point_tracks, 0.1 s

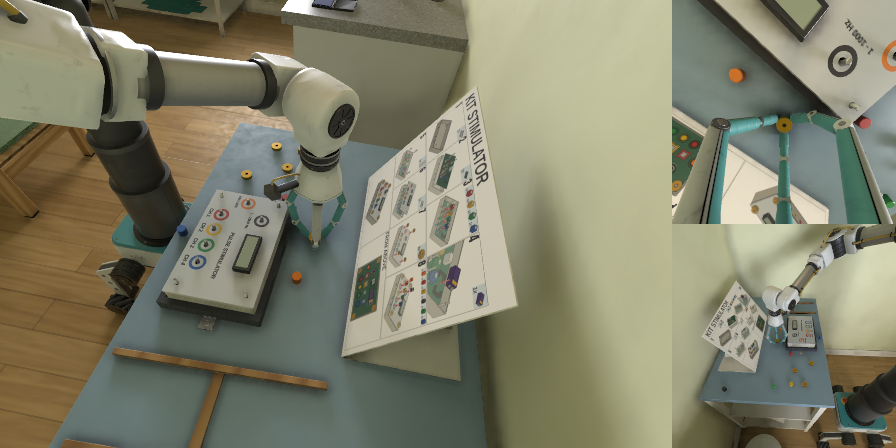R -42 26 671, -9 61 79, -2 -79 61, 22, tips 0 -17 200, 15 8 200, -15 9 200. Base. Camera 557, 8 -62 -78
0: (316.5, 195.4, 0.576)
1: (313.7, 244.9, 0.658)
2: (314.1, 227.7, 0.684)
3: (0.000, -0.017, 0.200)
4: (0.015, 0.008, 0.200)
5: (-0.015, 0.009, 0.200)
base: (0.000, 0.000, 0.000)

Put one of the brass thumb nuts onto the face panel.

0: (316.5, 195.4, 0.576)
1: (313.9, 241.2, 0.663)
2: (314.1, 231.2, 0.678)
3: (0.000, -0.005, 0.196)
4: (0.000, 0.000, 0.194)
5: (0.000, 0.000, 0.194)
